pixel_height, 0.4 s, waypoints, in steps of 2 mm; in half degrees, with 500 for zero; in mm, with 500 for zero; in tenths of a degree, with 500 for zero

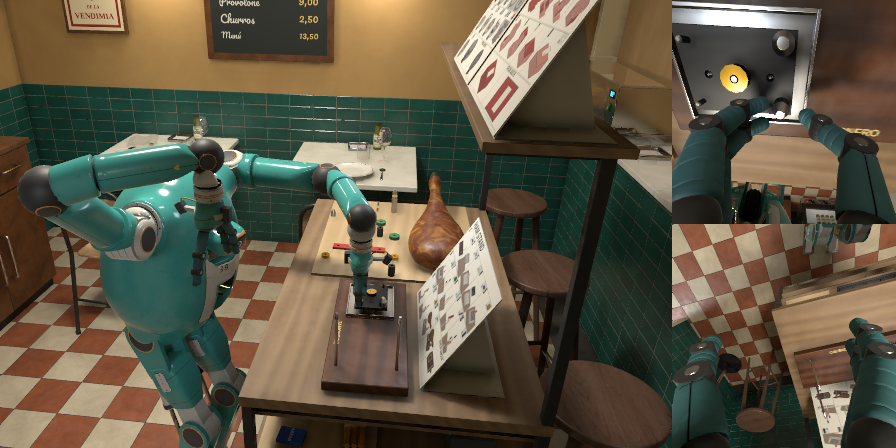R -251 573 1030, 0 100 0, 31 0 95, 126, tips 0 -75 146, 12 74 147, -12 74 147. L 74 801 1263, 1 100 3, -10 3 -99, 30, tips 0 24 146, 12 -23 147, -12 -23 146. Base. Camera 1767, 1 42 91, 100 -1 0

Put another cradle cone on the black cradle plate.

R214261597 L355269503500500501499t500499500m500500500
